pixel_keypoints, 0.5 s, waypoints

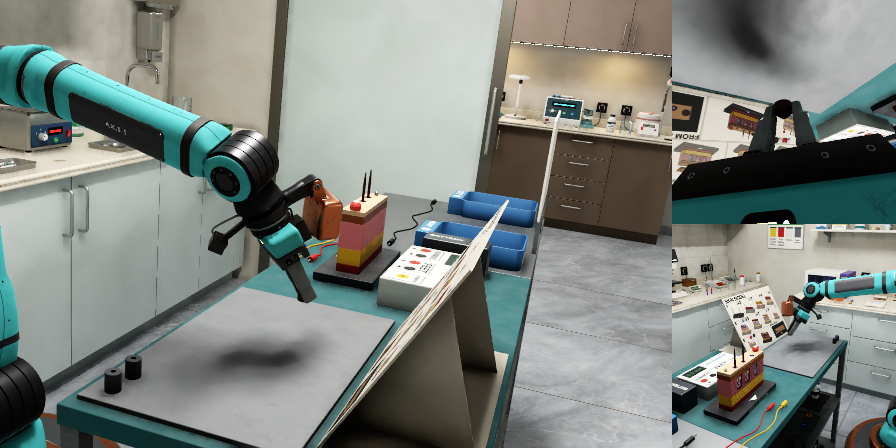R -49 103 1074, 38 83 41, -37 -26 89, 22. Camera 480, 10 -96 -25

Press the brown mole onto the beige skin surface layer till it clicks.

R443467505477565517470557504
